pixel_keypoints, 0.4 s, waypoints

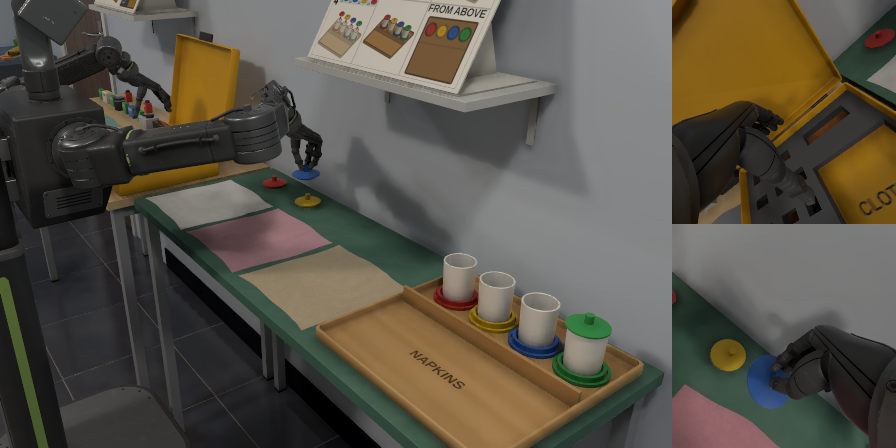R -73 -144 1571, 1 91 40, 81 -24 53, 6, tips 13 28 105, 20 45 106, 5 48 105, -8 36 47, -18 35 43. L -533 -328 1872, 0 91 41, -81 24 -53, 81, tips 13 10 103, 18 -89 104, 3 -90 105, -11 -90 102, -24 -88 86. Base. Camera 645, 0 -91 -41

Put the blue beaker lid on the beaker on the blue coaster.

R469339499467412500473410498t501514496i498493497m500494497r500500500l501499500 L312269499300334499333327499 B500434499
